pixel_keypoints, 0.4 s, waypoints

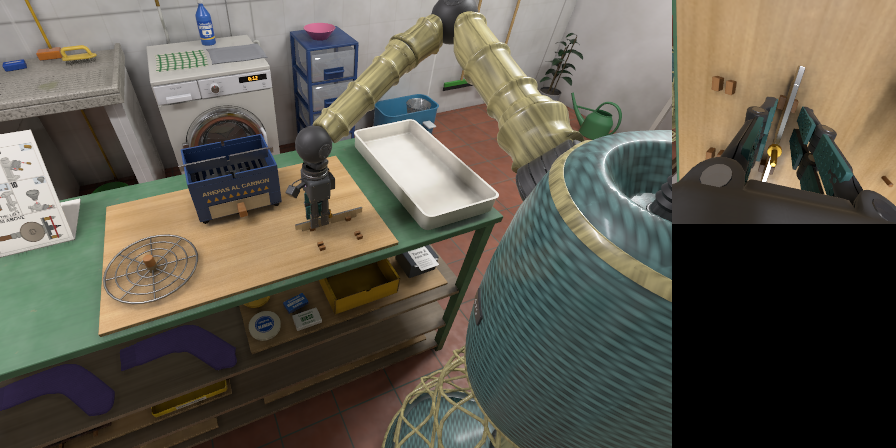R -53 -21 1027, 0 72 69, -38 -64 67, 28. Base. Camera 748, 1 -72 -69

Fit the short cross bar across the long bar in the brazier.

R479439503481492512479486494 B500500500
